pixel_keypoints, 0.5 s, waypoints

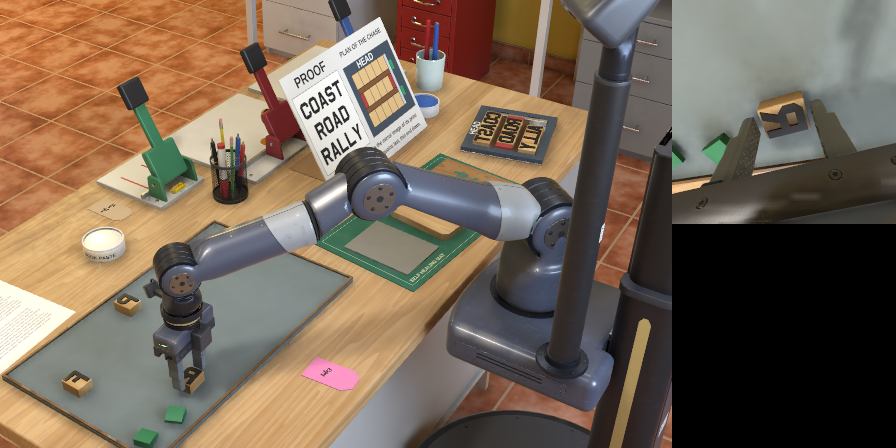R -254 256 1650, -1 82 57, 47 -50 73, 50. Base. Camera 1189, 0 -82 -57

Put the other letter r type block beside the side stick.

R347642502344736505363707498 B500500500
